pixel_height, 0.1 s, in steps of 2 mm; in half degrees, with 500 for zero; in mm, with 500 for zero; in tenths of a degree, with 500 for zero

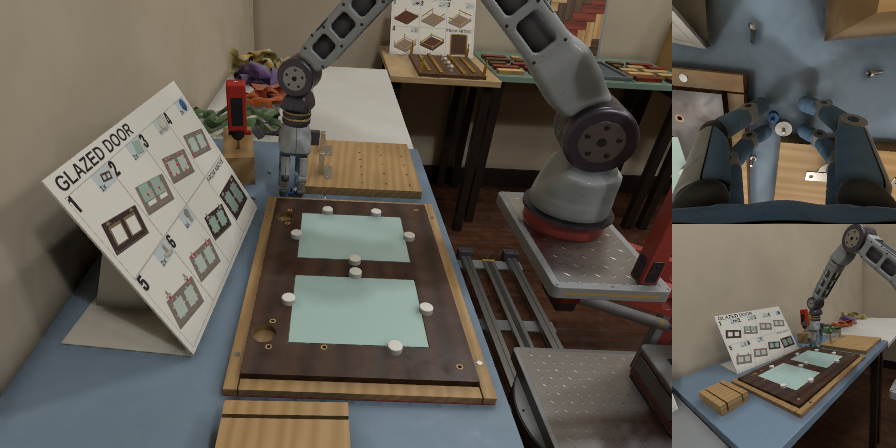R -74 517 993, -7 100 -1, -13 0 99, 31, tips 19 -24 147, 18 24 147, -18 24 147, -18 -24 147. Base. Camera 1356, 3 53 85, 100 -5 0

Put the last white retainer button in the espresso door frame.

R290186418500500500501t500500500i500500500m500500500r500500500 B500500500
